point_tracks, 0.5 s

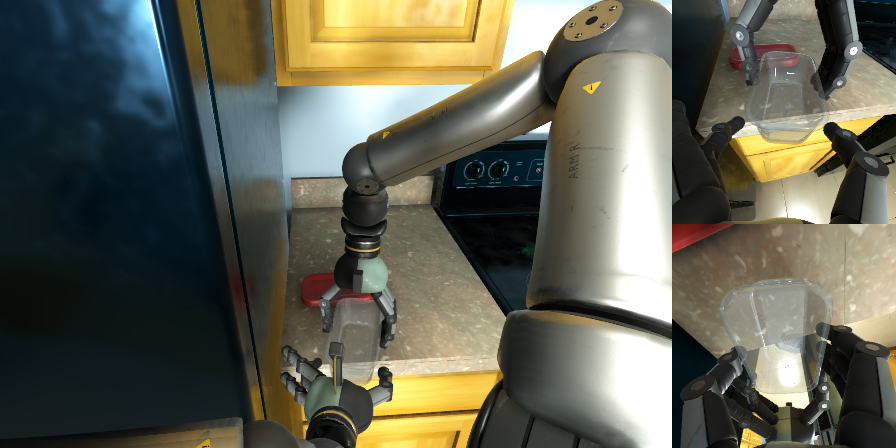R 39 188 642, -4 96 29, 98 9 -16, 81, tips 0 -54 145, 23 43 147, 0 45 147, -23 48 147. L 21 239 583, 16 -8 98, 99 8 -15, 93, tips 0 57 145, 23 -103 129, 0 -54 146, -23 -103 129. Camera 1452, 0 -87 -50
0: (360.2, 266.1, 0.607)
1: (328.9, 323.5, 0.650)
2: (384.5, 331.0, 0.634)
3: (0.000, -0.054, 0.145)
4: (0.023, 0.043, 0.147)
5: (0.000, 0.045, 0.147)
6: (-0.023, 0.048, 0.147)
10: (336.3, 413.2, 0.465)
11: (382.1, 373.8, 0.575)
12: (314.2, 363.9, 0.592)
13: (0.000, 0.057, 0.145)
14: (0.023, -0.103, 0.129)
15: (0.000, -0.054, 0.146)
16: (-0.023, -0.103, 0.129)

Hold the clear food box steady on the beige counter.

0: (360.3, 266.1, 0.608)
1: (333.0, 324.2, 0.649)
2: (380.5, 330.5, 0.635)
3: (0.000, -0.038, 0.145)
4: (0.023, 0.033, 0.146)
5: (0.000, 0.037, 0.147)
6: (-0.023, 0.037, 0.147)
10: (338.0, 402.2, 0.480)
11: (372.9, 364.4, 0.591)
12: (325.2, 357.7, 0.604)
13: (0.000, 0.048, 0.145)
14: (0.023, -0.103, 0.128)
15: (0.000, -0.040, 0.147)
16: (-0.023, -0.103, 0.128)
